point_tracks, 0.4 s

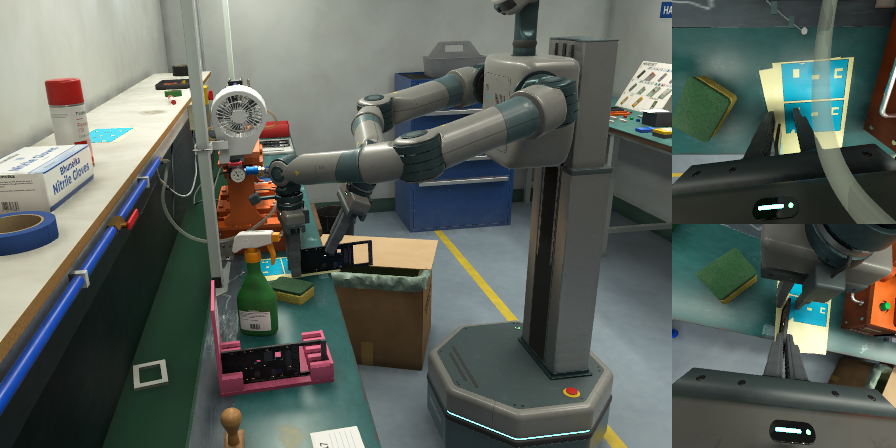R -14 59 1536, -40 84 36, -19 -46 87, 5. L -107 115 1548, 4 94 33, -27 -31 91, 34. Base. Camera 632, -3 -94 -33
0: (348.8, 206.0, 1.493)
1: (330.3, 248.7, 1.525)
2: (328.6, 243.8, 1.547)
10: (290.1, 223.6, 1.508)
11: (291.2, 263.8, 1.573)
12: (295.5, 271.8, 1.523)
base: (0.000, 0.000, 0.000)

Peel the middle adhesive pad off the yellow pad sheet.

0: (348.1, 206.4, 1.493)
1: (329.6, 248.6, 1.527)
2: (328.1, 244.7, 1.545)
10: (289.7, 228.2, 1.515)
11: (291.7, 268.2, 1.580)
12: (296.1, 276.2, 1.529)
